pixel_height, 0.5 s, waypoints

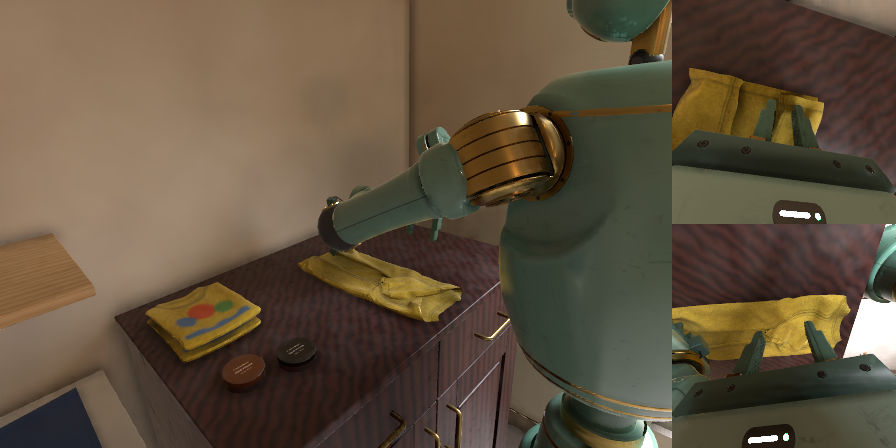R 189 361 883, -16 98 -9, 75 6 -66, 55. L -24 464 1041, -40 81 42, 72 0 69, 24. Base. Camera 487, -2 35 94, 100 6 0

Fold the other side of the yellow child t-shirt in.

L336249022500500500494 B500500500
